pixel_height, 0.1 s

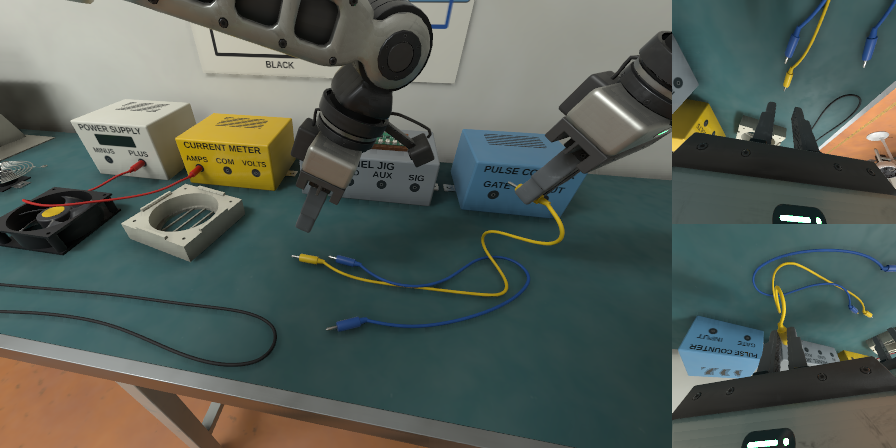R 227 175 278, -19 92 35, -88 0 -48, 11. L -35 226 300, -36 93 8, -21 0 -98, 24. Base. Head 6 39. Camera 318, 0 63 78, 100 0 0

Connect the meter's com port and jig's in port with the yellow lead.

R534188143500500500489 L309216086 B500500500
